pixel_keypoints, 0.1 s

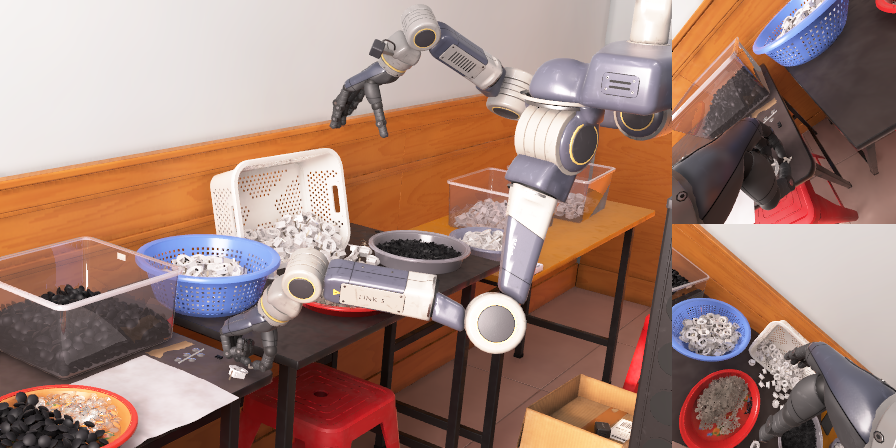R 46 -194 1944, -6 96 28, -81 -21 55, 96, tips 15 -12 123, 21 106 124, 4 106 125, -13 107 122, -28 104 102. L -147 248 1661, -8 95 29, 81 23 -54, 1, tips 17 -34 106, 18 -57 108, 6 -44 66, -10 -41 59, -21 -40 53. Camera 717, 7 -96 -28

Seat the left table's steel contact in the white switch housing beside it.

R526264500546361500499347500 L417618500417717501410712499t500497498i501503498m500499499r499499499l500500499
